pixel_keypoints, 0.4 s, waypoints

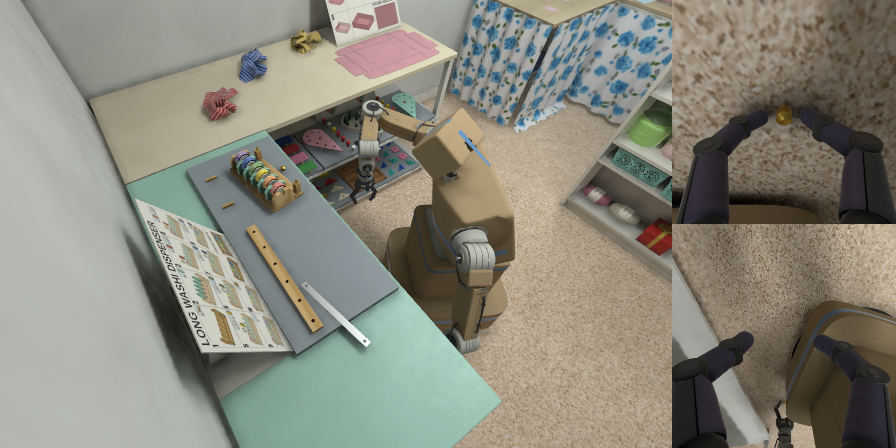R 127 -111 1646, 0 61 79, 95 -24 18, 57, tips 0 -37 146, 0 37 146. L 350 626 1610, 0 61 79, -100 3 -3, 30, tips 0 24 146, 0 -23 147. Base. Camera 1675, 0 -61 -80

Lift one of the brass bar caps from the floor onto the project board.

R528436500517467499535460501t500500500i500500500 L580690500571703500579703500t500493500i500508500 B500500499
